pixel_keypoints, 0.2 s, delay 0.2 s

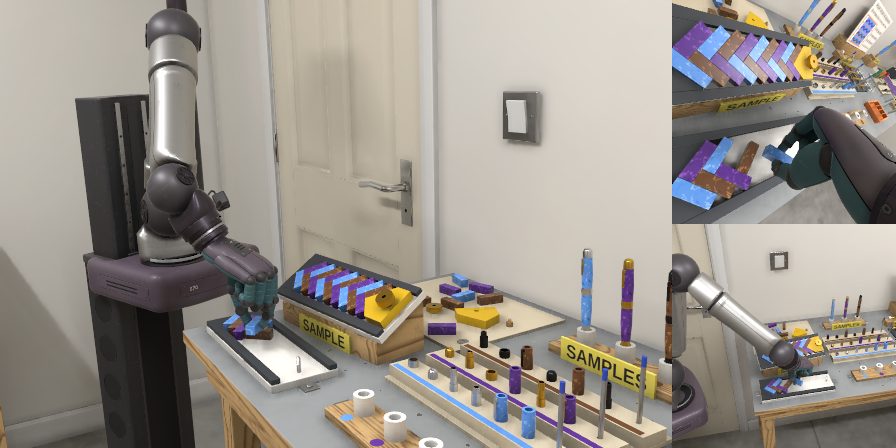R -124 148 1098, 5 97 22, 95 2 -30, 3, tips 15 34 124, 16 59 125, 6 45 63, -10 42 56, -22 42 51. Base. Camera 1295, -4 -97 -22

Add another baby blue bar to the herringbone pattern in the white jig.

R414537502414648501424649502t502512496i502488495m500500500r500500500l500500500 B500500500
